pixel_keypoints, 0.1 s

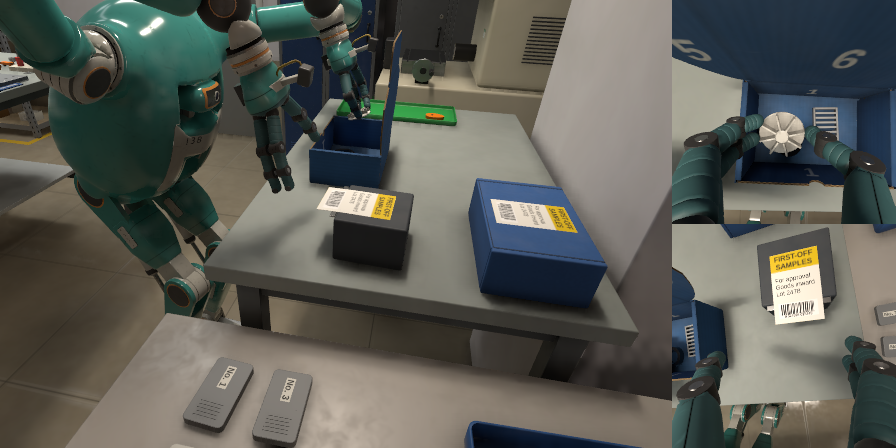R -60 -109 656, 37 76 53, -29 64 -72, 126, tips 0 -75 146, 12 74 147, -12 74 147. L 54 -263 931, 36 83 43, -21 52 -83, 47, tips 0 31 145, 12 -30 146, -12 -35 146. Base. Camera 1246, 3 -84 -54

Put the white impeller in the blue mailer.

R427292500477365500444436500t500499500i500500500m500500500 L511281509528363515531352501t500495499i500503499m500504499 B500500500
